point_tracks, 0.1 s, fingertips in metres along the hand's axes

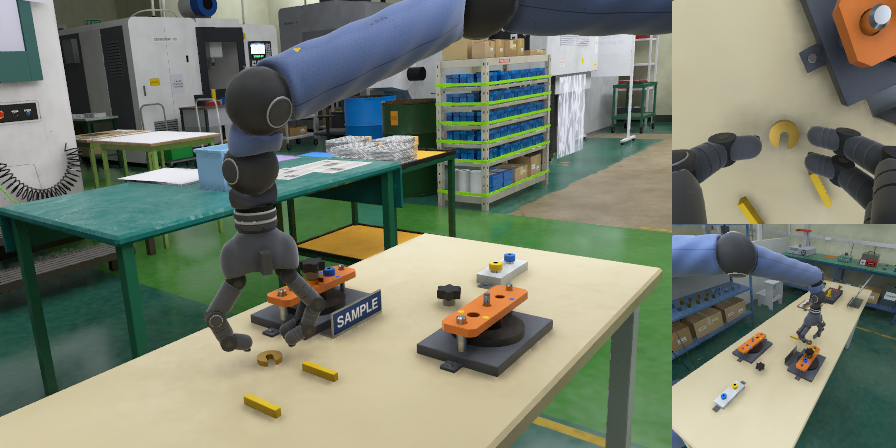R -101 177 909, 6 97 24, 94 -14 30, 45, tips 0 -34 159, 15 33 160, -15 33 160. Base. Camera 417, -6 -97 -25
0: (259.5, 265.5, 0.880)
1: (245.3, 347.0, 0.899)
2: (288.2, 338.4, 0.918)
3 thumb: (0.000, -0.034, 0.159)
4 index: (0.015, 0.033, 0.160)
5 middle: (-0.015, 0.033, 0.160)
base: (0.000, 0.000, 0.000)

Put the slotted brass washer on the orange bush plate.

0: (259.1, 269.1, 0.880)
1: (245.0, 350.5, 0.899)
2: (288.0, 341.4, 0.920)
3 thumb: (0.000, -0.035, 0.159)
5 middle: (-0.015, 0.034, 0.161)
